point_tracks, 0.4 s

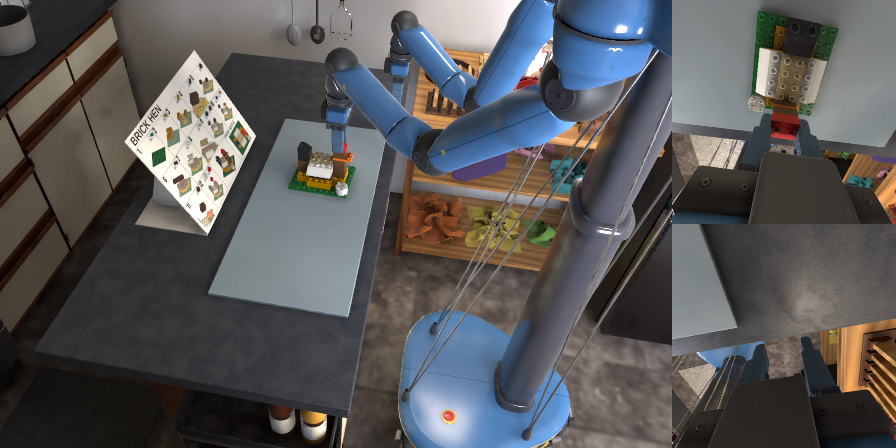R 186 -391 1686, -2 70 71, 18 -70 69, 41. L 9 -208 1430, -1 71 70, 23 -68 69, 30. Base. Camera 1910, 2 -71 -71
0: (400.0, 58.1, 1.601)
1: (395.1, 99.7, 1.665)
2: (397.2, 88.9, 1.708)
10: (339.4, 102.2, 1.346)
11: (340.7, 136.8, 1.448)
12: (336.2, 148.2, 1.413)
base: (0.000, 0.000, 0.000)

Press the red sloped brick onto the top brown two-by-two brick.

0: (400.1, 58.1, 1.601)
1: (395.1, 99.8, 1.665)
2: (397.3, 89.0, 1.707)
10: (339.5, 101.2, 1.344)
11: (341.2, 134.7, 1.449)
12: (335.8, 148.6, 1.407)
